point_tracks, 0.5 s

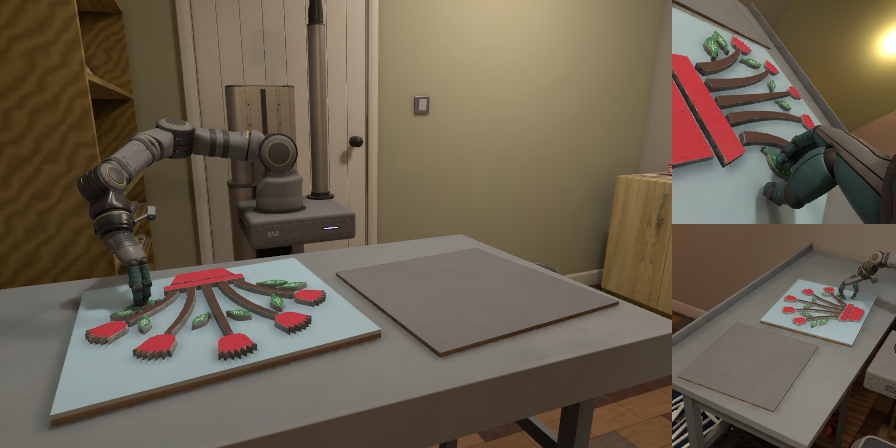R -350 125 745, 2 97 23, 63 17 -76, 25, tips 12 20 104, 18 58 105, 3 58 105. Base. Camera 329, -2 -97 -24
0: (128.9, 227.8, 0.718)
1: (134.7, 289.6, 0.763)
2: (141.7, 297.1, 0.728)
3: (0.012, 0.020, 0.104)
4: (0.018, 0.058, 0.105)
5: (0.003, 0.058, 0.105)
base: (0.000, 0.000, 0.000)

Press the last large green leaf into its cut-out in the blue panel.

0: (129.4, 221.4, 0.714)
1: (134.9, 283.4, 0.761)
2: (142.5, 291.3, 0.725)
3: (0.013, 0.021, 0.104)
4: (0.018, 0.060, 0.106)
5: (0.003, 0.061, 0.106)
